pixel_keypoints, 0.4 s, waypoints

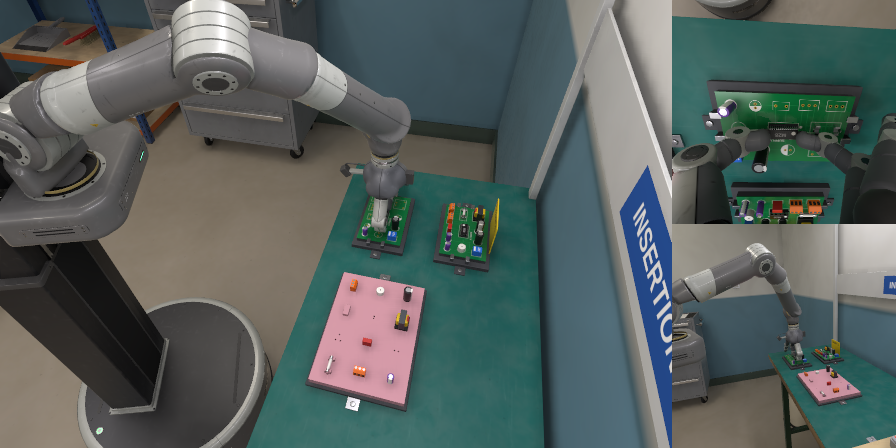R 122 -20 1087, 9 68 73, 28 -72 63, 30, tips 0 -28 157, 30 124 158, 0 25 160, -30 123 158. Camera 811, -4 -69 -73

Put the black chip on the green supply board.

R548433501547496503550478499t500500500i500502499m500501500r500501499
